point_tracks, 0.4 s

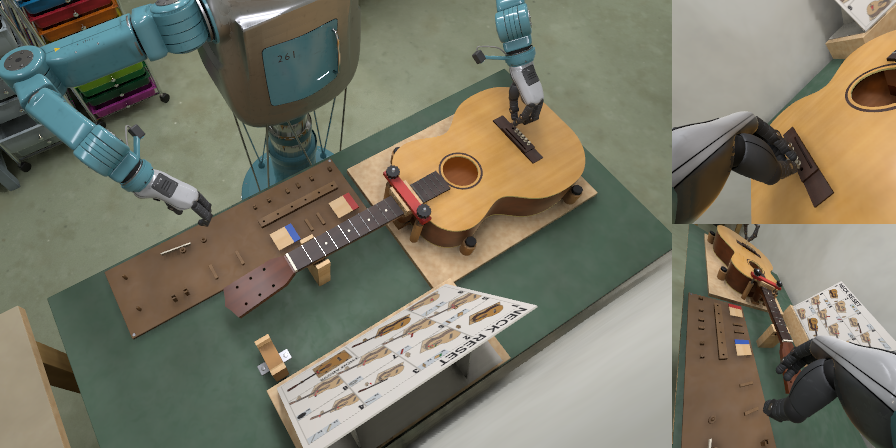R -301 -21 999, 0 45 89, 95 29 -14, 41, tips 15 19 125, 24 74 126, 6 74 125. L 442 -259 1175, 6 51 86, -52 -72 46, 0, tips 16 -40 124, 24 -54 126, 6 -55 125. Base. Camera 1089, 0 -45 -89
0: (172.5, 182.3, 0.892)
1: (176.5, 208.7, 1.004)
2: (202.9, 216.9, 0.995)
3: (0.015, 0.019, 0.125)
4: (0.024, 0.074, 0.126)
5: (0.006, 0.074, 0.125)
10: (530.8, 79.1, 1.072)
11: (513.5, 114.2, 1.179)
12: (519.2, 119.3, 1.170)
13: (0.016, -0.040, 0.124)
14: (0.024, -0.054, 0.126)
15: (0.006, -0.055, 0.125)
base: (0.000, 0.000, 0.000)

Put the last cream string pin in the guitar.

10: (529.1, 81.7, 1.079)
11: (512.3, 116.4, 1.187)
12: (518.0, 121.4, 1.178)
13: (0.015, -0.044, 0.123)
14: (0.023, -0.052, 0.125)
15: (0.006, -0.054, 0.124)
